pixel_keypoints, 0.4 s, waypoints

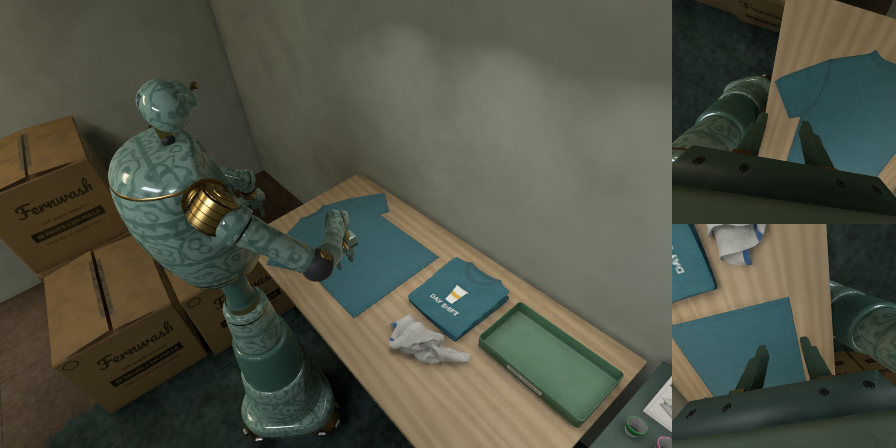R 32 143 1522, 14 73 67, -80 48 -36, 45. L -347 -32 1796, 14 73 67, 80 -48 36, 45. Base. Camera 1428, -14 -73 -67

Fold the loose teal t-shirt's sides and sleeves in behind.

R507550545517574542505587543 L419482537
